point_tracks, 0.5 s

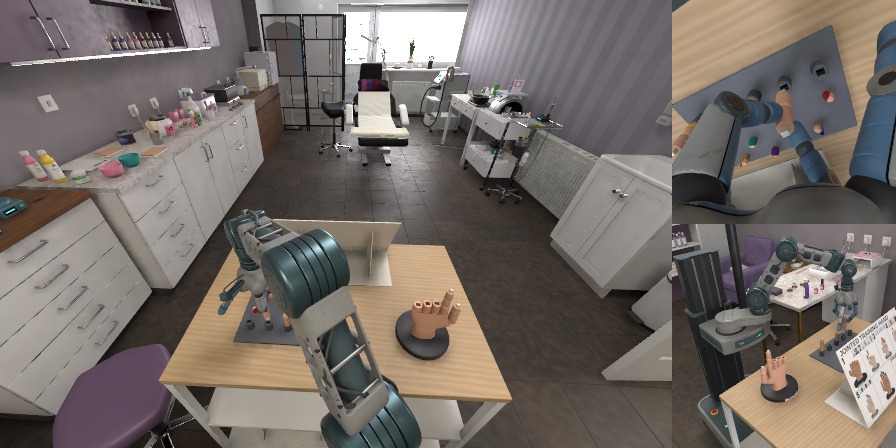R -209 226 735, 0 81 59, -29 -57 77, 12, tips 0 -15 156, 112 0 148, 0 16 157, -111 0 148. Base. Camera 753, 0 -81 -59
0: (254.9, 272.5, 0.664)
1: (263.0, 305.8, 0.723)
2: (262.2, 297.0, 0.747)
3: (0.000, -0.015, 0.156)
4: (0.112, 0.000, 0.148)
5: (0.000, 0.016, 0.157)
6: (-0.111, 0.000, 0.148)
base: (0.000, 0.000, 0.000)

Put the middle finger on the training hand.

0: (291.2, 249.9, 0.610)
1: (296.3, 286.1, 0.674)
2: (295.1, 280.4, 0.689)
3: (0.000, 0.010, 0.139)
4: (0.104, 0.000, 0.153)
5: (0.000, -0.024, 0.125)
6: (-0.101, 0.000, 0.154)
